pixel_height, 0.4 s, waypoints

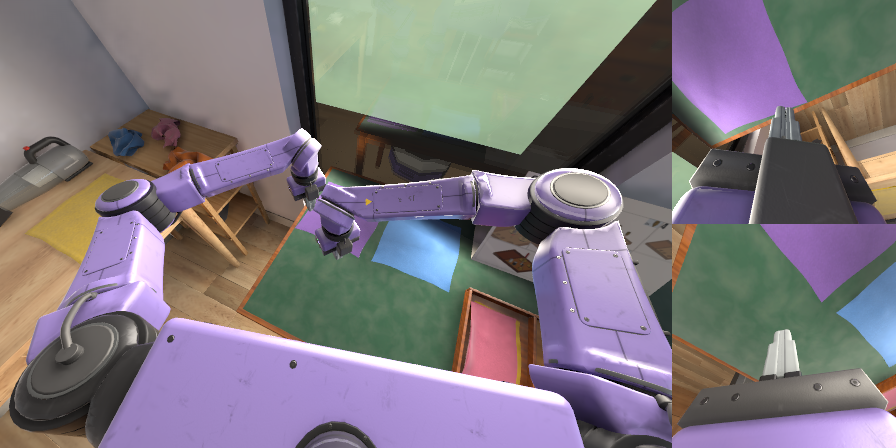R 3 556 255, 0 100 -1, 89 0 45, 0. L -78 555 416, 1 100 0, -89 0 -45, 0. Base. Head 10 58. Camera 688, 0 85 53, 100 0 0

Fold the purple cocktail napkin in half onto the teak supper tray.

R341245128500490500547 L311202129500491500547 B500500500 E500500
